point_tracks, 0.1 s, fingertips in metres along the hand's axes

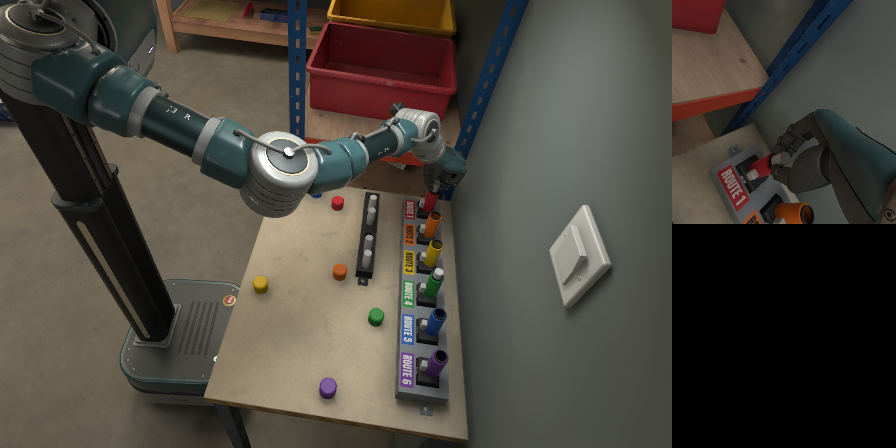R 233 -91 973, -4 65 76, 92 -27 28, 10, tips 15 33 125, 24 58 126, 6 58 126, -10 43 56, -22 42 51. Base. Camera 786, 7 -66 -75
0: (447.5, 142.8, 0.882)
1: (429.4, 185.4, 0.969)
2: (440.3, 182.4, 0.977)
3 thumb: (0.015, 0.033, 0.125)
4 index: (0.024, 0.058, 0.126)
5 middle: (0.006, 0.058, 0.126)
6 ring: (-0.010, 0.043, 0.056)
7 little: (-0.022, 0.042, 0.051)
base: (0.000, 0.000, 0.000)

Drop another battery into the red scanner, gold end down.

0: (447.4, 143.3, 0.883)
1: (429.4, 185.7, 0.970)
2: (439.9, 182.8, 0.978)
3 thumb: (0.015, 0.032, 0.124)
4 index: (0.024, 0.059, 0.126)
5 middle: (0.006, 0.059, 0.126)
6 ring: (-0.011, 0.043, 0.056)
